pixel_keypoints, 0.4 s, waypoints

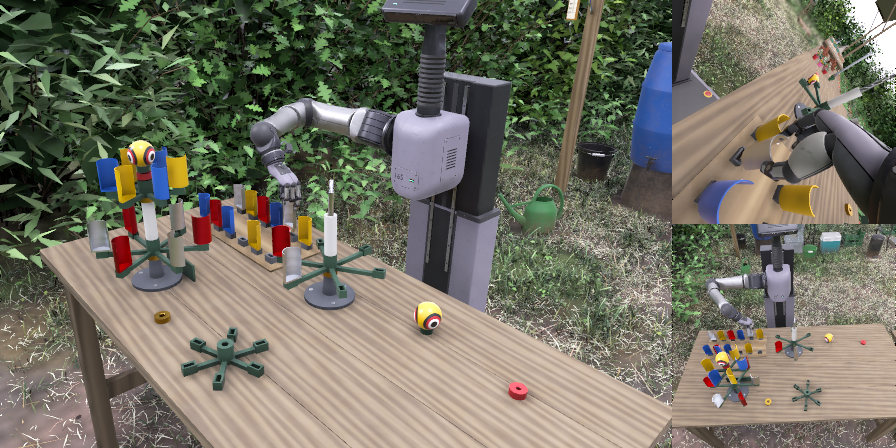R -126 -53 1509, -2 91 41, 67 32 -68, 24, tips 13 13 104, 14 63 105, 5 37 58, -9 34 52. Base. Camera 686, 2 -91 -41

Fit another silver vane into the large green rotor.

R454365468451429467457434472t501516497i501485497m500500497r500500498
